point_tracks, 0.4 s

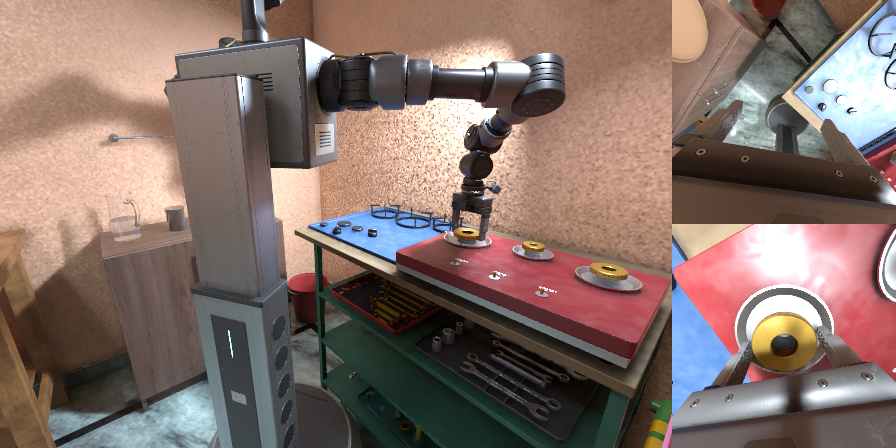R 418 26 979, 2 95 30, 49 25 -83, 89. L -169 -380 1372, 2 95 30, 93 9 -36, 110. Base. Camera 436, -2 -95 -30
0: (471.3, 194.1, 0.943)
1: (453.2, 226.8, 1.025)
2: (482.4, 236.2, 0.934)
10: (295.3, 108.4, 1.336)
11: (310.2, 137.0, 1.348)
12: (284.2, 137.3, 1.395)
base: (0.000, 0.000, 0.000)

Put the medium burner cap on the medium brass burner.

0: (471.3, 191.3, 0.941)
1: (452.1, 223.9, 1.026)
2: (483.7, 233.9, 0.928)
10: (295.2, 108.3, 1.336)
11: (310.1, 137.0, 1.348)
12: (284.1, 137.3, 1.395)
